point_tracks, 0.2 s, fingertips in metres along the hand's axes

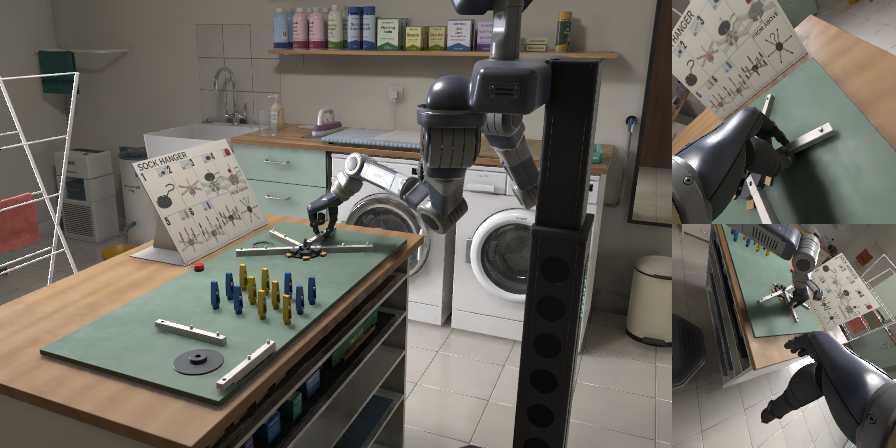R 315 -137 1884, 0 96 30, -94 10 -32, 96, tips 15 -12 123, 21 106 124, 4 106 125, -13 107 122, -28 104 102. L -38 28 1808, -2 95 30, 94 12 -32, 2, tips 15 -35 124, 16 -60 125, 7 -45 63, -10 -43 56, -22 -41 51. Base. Camera 603, -1 -95 -30
0: (443.2, 136.4, 1.848)
1: (458.5, 175.2, 1.902)
2: (423.7, 178.3, 1.866)
3 thumb: (0.015, -0.012, 0.123)
4 index: (0.021, 0.106, 0.124)
5 middle: (0.004, 0.106, 0.125)
6 ring: (-0.013, 0.107, 0.122)
7 little: (-0.028, 0.104, 0.102)
10: (322.2, 191.8, 1.772)
11: (325.3, 233.2, 1.805)
12: (318.0, 232.2, 1.812)
13 thumb: (0.015, -0.035, 0.124)
14 index: (0.016, -0.060, 0.125)
15 middle: (0.007, -0.045, 0.063)
16 ring: (-0.010, -0.043, 0.056)
17 little: (-0.022, -0.041, 0.051)
base: (0.000, 0.000, 0.000)

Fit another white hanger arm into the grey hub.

0: (443.1, 136.4, 1.848)
1: (458.5, 175.2, 1.902)
2: (423.6, 178.2, 1.865)
10: (322.0, 192.5, 1.772)
11: (324.8, 233.9, 1.805)
12: (318.3, 232.9, 1.812)
13 thumb: (0.016, -0.043, 0.122)
14 index: (0.017, -0.052, 0.123)
17 little: (-0.021, -0.041, 0.052)
